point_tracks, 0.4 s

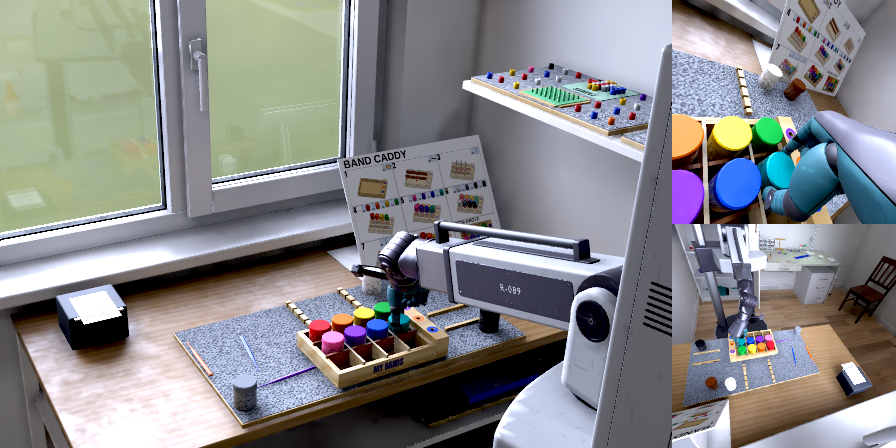R 129 195 1825, -3 91 41, 26 -39 88, 21, tips 15 17 122, 15 74 123, 7 32 71, -8 28 66, -17 31 57. Base. Camera 1000, 3 -91 -41
0: (401.7, 265.9, 1.776)
1: (396.3, 323.1, 1.807)
2: (400.1, 313.4, 1.843)
3: (0.015, 0.017, 0.122)
4: (0.015, 0.074, 0.123)
5: (0.007, 0.032, 0.071)
6: (-0.008, 0.028, 0.066)
7: (-0.017, 0.031, 0.057)
base: (0.000, 0.000, 0.000)

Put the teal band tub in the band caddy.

0: (401.7, 265.8, 1.776)
1: (395.7, 324.2, 1.802)
2: (400.6, 312.1, 1.848)
3: (0.015, 0.011, 0.122)
4: (0.015, 0.082, 0.123)
5: (0.007, 0.033, 0.077)
6: (-0.008, 0.029, 0.070)
7: (-0.017, 0.031, 0.061)
